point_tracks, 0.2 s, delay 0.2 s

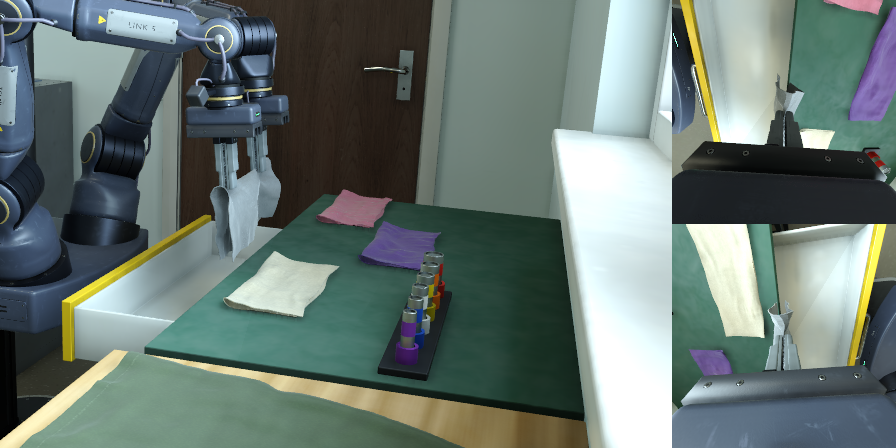R -173 -69 1382, 4 97 23, -97 -2 22, 2. L -138 -105 1531, 4 97 23, 97 1 -22, 2. Base. Camera 1206, 6 -97 -25
0: (222.1, 105.2, 1.355)
1: (233.5, 180.2, 1.380)
2: (220.6, 180.2, 1.385)
10: (253.2, 96.1, 1.504)
11: (263.2, 164.0, 1.529)
12: (251.3, 164.0, 1.534)
base: (0.000, 0.000, 0.000)

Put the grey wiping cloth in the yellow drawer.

0: (206.9, 111.9, 1.319)
1: (219.8, 188.8, 1.343)
2: (207.8, 189.0, 1.347)
10: (240.2, 102.4, 1.468)
11: (252.8, 171.6, 1.492)
12: (239.3, 171.9, 1.498)
